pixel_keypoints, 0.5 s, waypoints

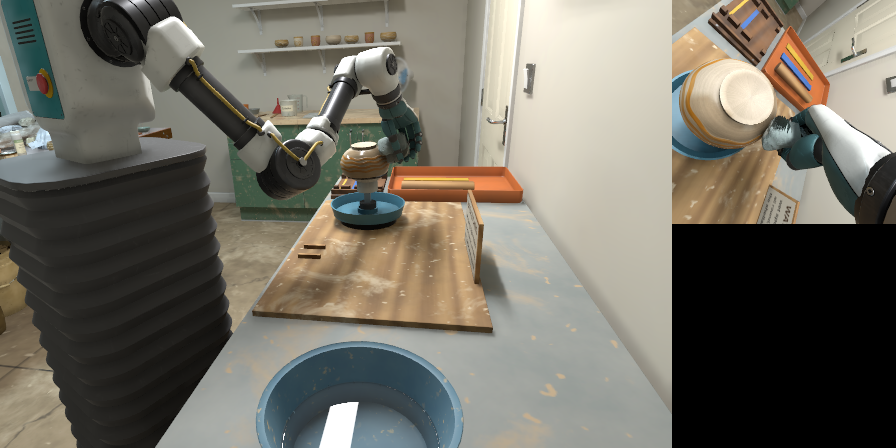R 156 -161 1021, 23 97 10, 35 -18 92, 0, tips 15 47 121, 23 59 125, 4 56 125, -13 51 122, -28 54 109. Base. Camera 412, -5 -93 -36

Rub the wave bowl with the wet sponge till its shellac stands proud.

R547320536562389538563389538t503520490i498483493m500492496 B500500500
